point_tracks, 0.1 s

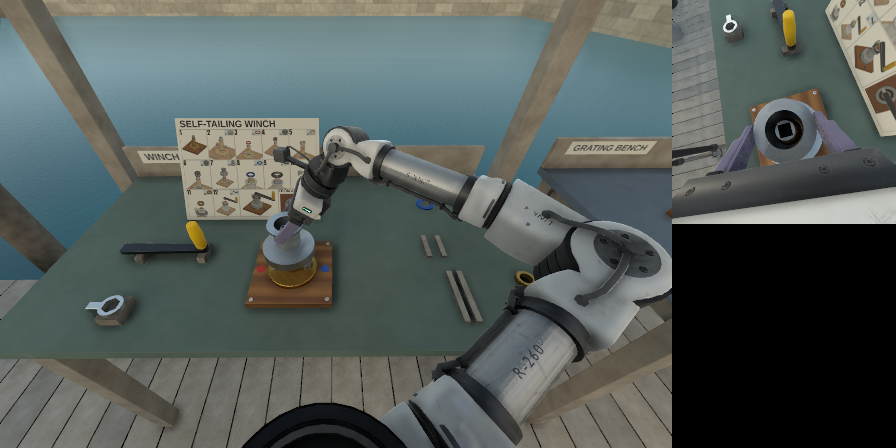R -110 0 586, -58 58 57, 5 -67 74, 80. Base. Camera 571, 0 -74 -68
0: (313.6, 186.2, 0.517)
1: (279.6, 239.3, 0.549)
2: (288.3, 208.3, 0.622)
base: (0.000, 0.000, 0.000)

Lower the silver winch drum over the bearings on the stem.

0: (314.6, 193.1, 0.528)
1: (281.6, 242.9, 0.563)
2: (289.2, 214.9, 0.629)
